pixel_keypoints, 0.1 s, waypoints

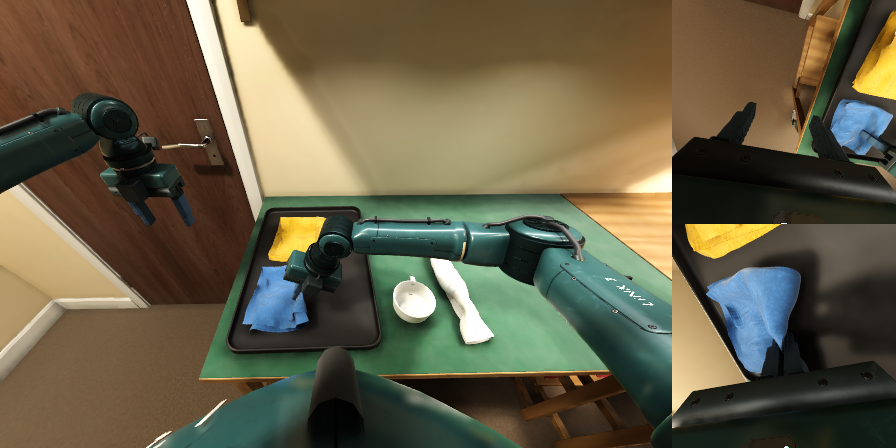R -87 163 536, -43 68 60, 90 33 28, 4. L -360 -11 498, -2 75 66, 100 2 0, 75. Base. Head 0 42. Camera 1309, 0 -74 -67

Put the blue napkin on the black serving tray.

R485561503461603503468606500 L304416500356492501312490501 B500500500 E501500
